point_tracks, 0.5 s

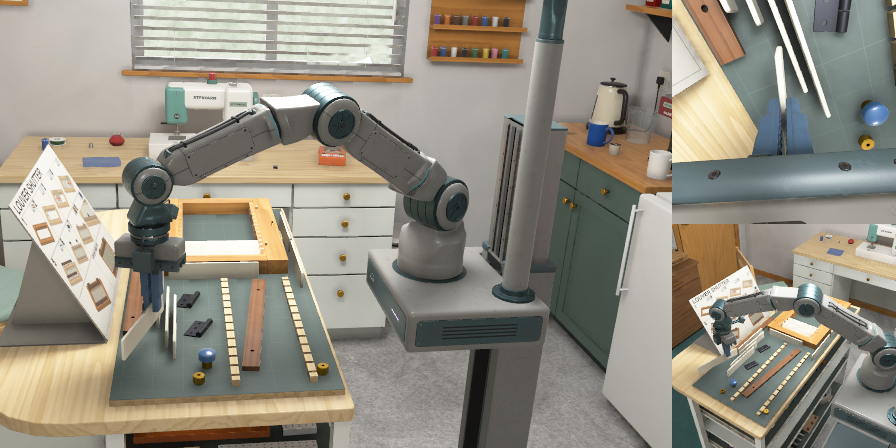R -321 139 1385, -4 94 33, 99 8 -10, 4. Base. Camera 708, 6 -94 -33
0: (148.9, 238.5, 1.345)
1: (145.1, 302.0, 1.386)
2: (158.2, 303.2, 1.383)
base: (0.000, 0.000, 0.000)

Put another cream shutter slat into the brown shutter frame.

0: (167.2, 205.4, 1.477)
1: (174.2, 266.3, 1.510)
2: (182.7, 266.4, 1.502)
